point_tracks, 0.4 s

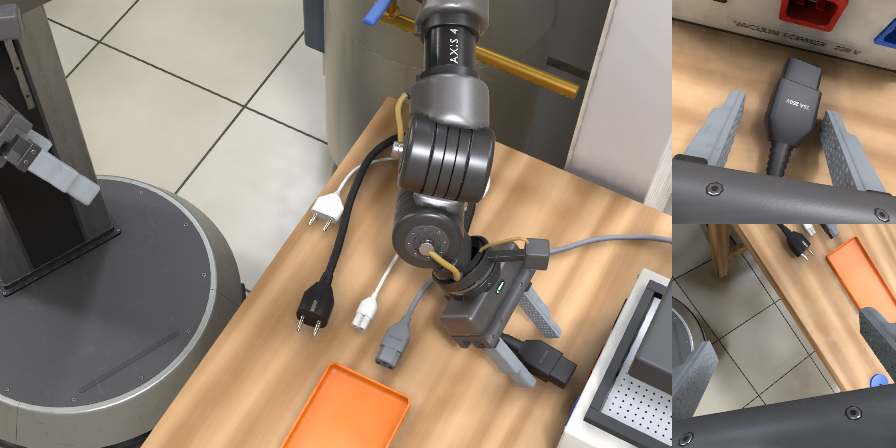R -261 -54 1038, 59 45 67, 55 39 -74, 110. L 219 141 1210, 60 69 41, -50 72 -48, 59. Camera 1900, 0 -56 -83
0: (-47.1, 98.1, 0.957)
1: (33.3, 142.2, 1.086)
2: (84.2, 190.4, 0.990)
10: (474.9, 278.4, 1.160)
11: (519.6, 379.8, 1.191)
12: (549.2, 323.7, 1.229)

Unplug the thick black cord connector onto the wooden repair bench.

0: (-47.2, 97.8, 0.957)
1: (33.3, 142.0, 1.086)
2: (84.1, 190.1, 0.990)
10: (470.1, 269.6, 1.151)
11: (513.7, 375.0, 1.180)
12: (546.5, 312.9, 1.222)
